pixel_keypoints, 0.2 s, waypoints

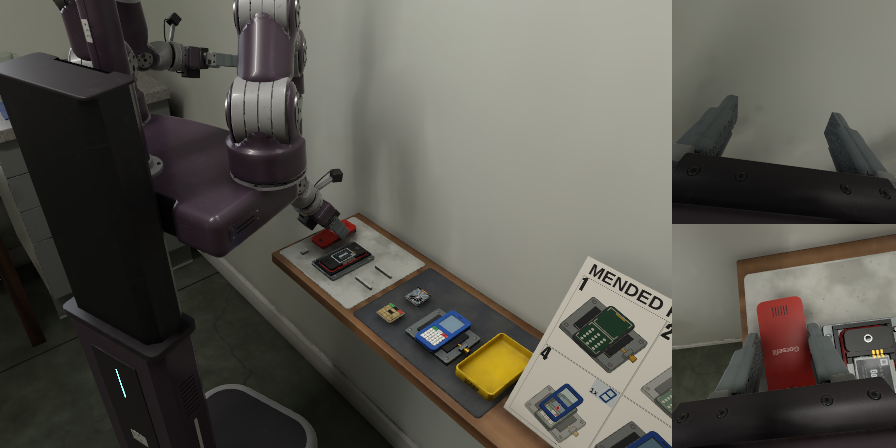R -2 9 1366, 45 45 77, 66 41 -63, 49. L -282 -414 1419, 75 -10 65, 66 19 -73, 94. Base. Camera 821, 0 -82 -57

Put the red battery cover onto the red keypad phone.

R475466497490493496507509499 L346251500 B500500500
